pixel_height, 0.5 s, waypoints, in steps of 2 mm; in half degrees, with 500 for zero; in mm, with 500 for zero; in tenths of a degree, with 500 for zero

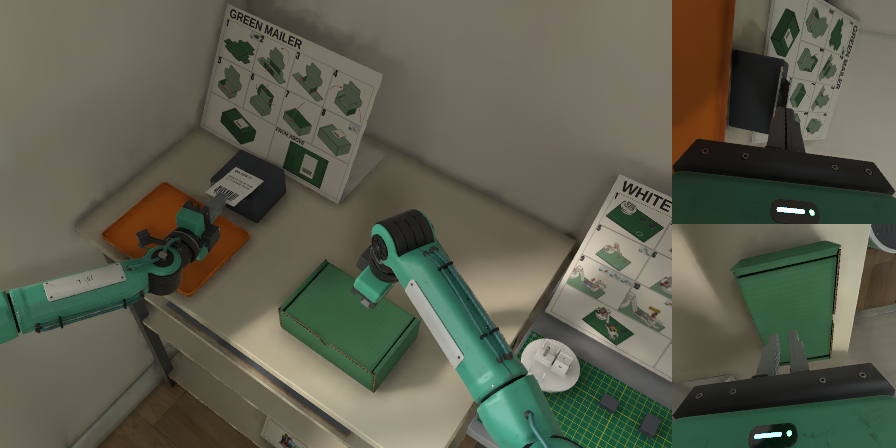R 58 952 594, -18 98 14, -62 0 -79, 12. L -239 1006 857, 39 12 91, 6 -99 11, 0. Base. Camera 1896, 0 78 62, 100 0 0

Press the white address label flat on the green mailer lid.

R371296473500500500500 L251217476503503498499 B500500500
